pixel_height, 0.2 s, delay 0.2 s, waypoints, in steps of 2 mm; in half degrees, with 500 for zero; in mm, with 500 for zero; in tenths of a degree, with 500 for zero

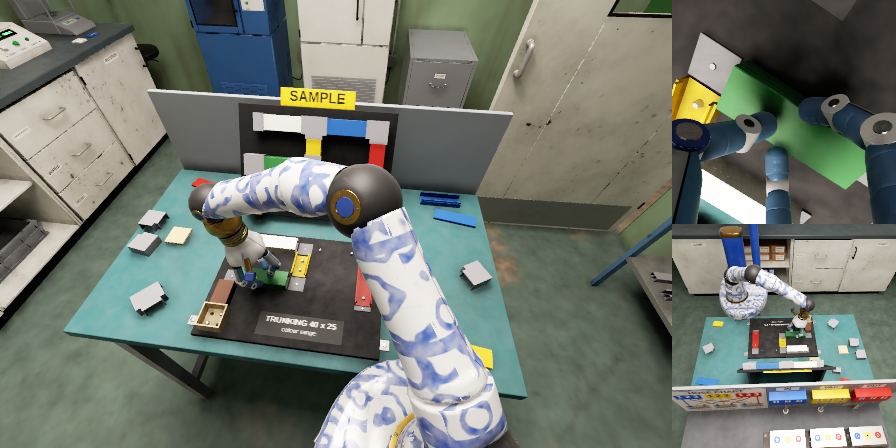R -178 643 395, 23 97 -1, -97 23 13, 26, tips 0 -14 143, 23 7 146, -23 7 146. Base. Camera 1553, 0 76 66, 100 0 0

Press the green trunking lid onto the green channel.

R265276446500500500485t500500500i487499496m514499495 B500500500
